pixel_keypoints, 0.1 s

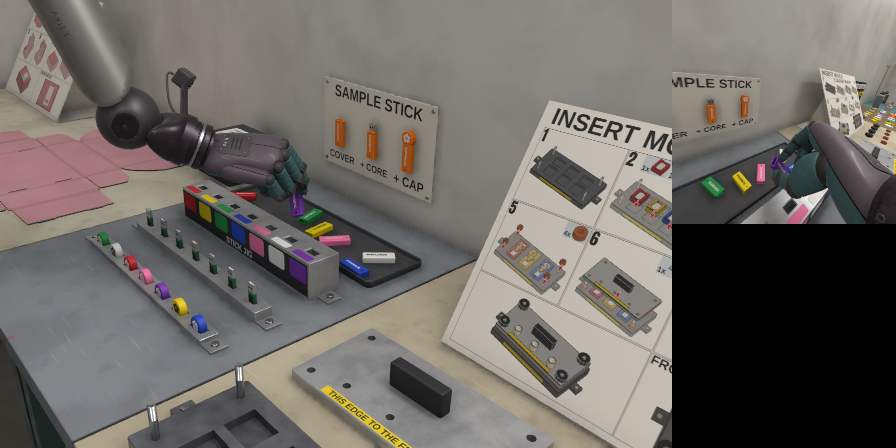R -63 -48 916, 43 56 71, 90 -18 -40, 5, tips 15 33 124, 15 62 125, 7 44 67, -10 41 60, -22 41 55. Base. Camera 447, 1 -91 -42

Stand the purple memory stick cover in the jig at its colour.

R407382458453455467465454466t500505499i500496499m500500500r500500500l500500500 B500500500
